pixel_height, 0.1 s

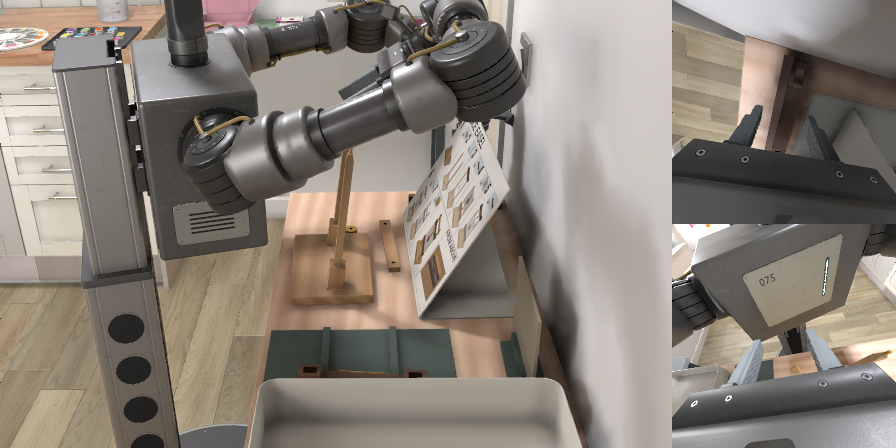R 6 457 1303, -86 51 -1, 0 1 100, 60. L 277 774 1658, 0 100 1, 0 1 -100, 58. Base. Camera 840, -1 47 88, 100 3 0

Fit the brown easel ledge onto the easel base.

R346098384 L469179064500500500500 B500500500
